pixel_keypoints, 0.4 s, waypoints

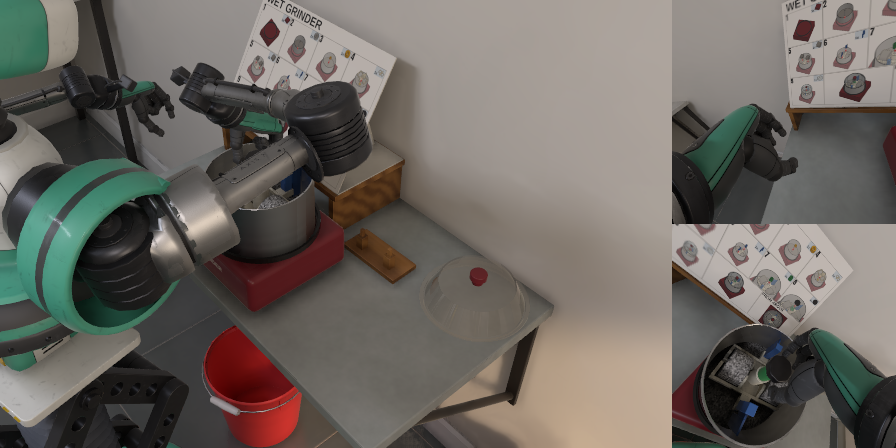R -145 -123 1317, 0 75 66, 74 -44 50, 34, tips 15 13 125, 16 80 125, 7 43 73, -10 40 64, -21 39 57. L -370 -220 1530, 42 63 66, -29 78 -56, 24, tips 15 -20 124, 15 -74 125, 6 -43 74, -10 -41 66, -21 -39 60. Base. Camera 1050, 0 -75 -67

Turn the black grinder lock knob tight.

R416316499420411496422389503t500500500i500500500m500500502r500500502l500500501 L296284500324359499334334501t500500500i500501500m500500500l500500500 B500500500
